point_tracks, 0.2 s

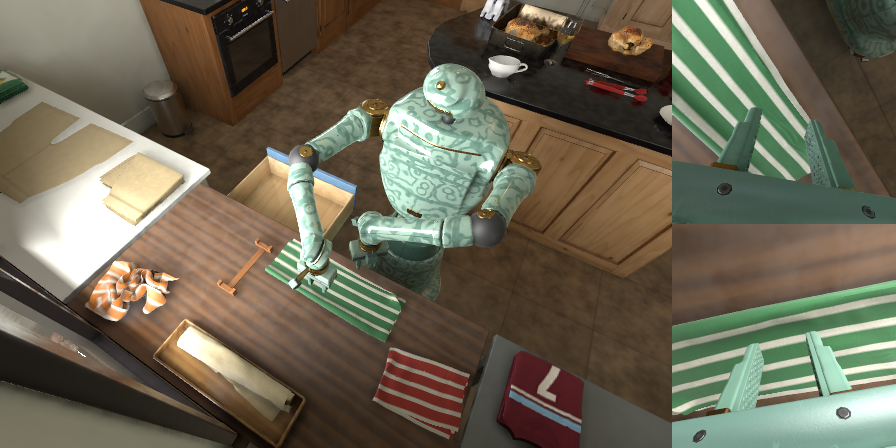R -56 191 1102, -1 58 81, -86 -43 29, 41. L 98 129 1142, -1 58 82, 98 -16 13, 42. Base. Camera 1920, 2 -58 -81
0: (316.0, 265.3, 1.004)
1: (325.4, 288.3, 1.093)
2: (309.0, 279.1, 1.111)
10: (368.4, 243.1, 1.044)
11: (374.1, 261.0, 1.146)
12: (355.8, 264.3, 1.138)
base: (0.000, 0.000, 0.000)

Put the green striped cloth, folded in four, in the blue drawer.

0: (317.8, 267.5, 1.008)
1: (327.0, 290.3, 1.097)
2: (310.7, 281.0, 1.114)
10: (364.0, 242.1, 1.054)
11: (370.1, 261.4, 1.153)
12: (351.5, 262.1, 1.150)
